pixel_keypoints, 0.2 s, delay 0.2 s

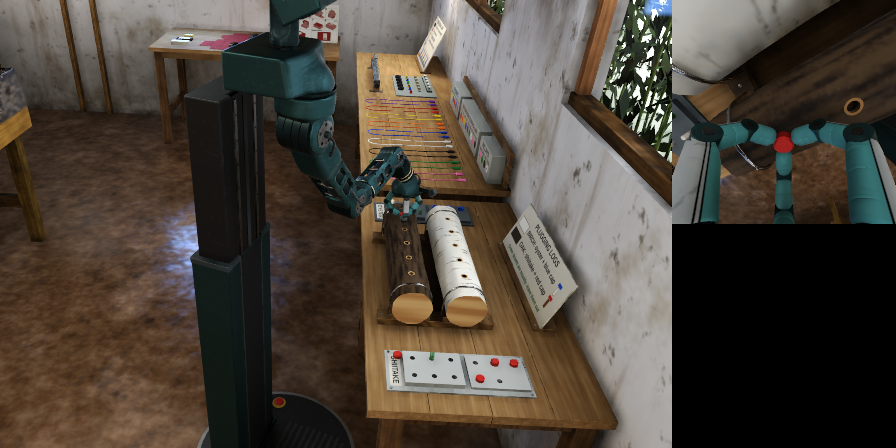R 220 -22 1872, -5 85 52, -87 22 -44, 20, tips 0 -19 135, 16 9 135, -16 9 135. Base. Camera 1063, 5 -86 -51

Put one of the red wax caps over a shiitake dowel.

R569441500571487501559492499t500497500i503502500m497501500 B500500500
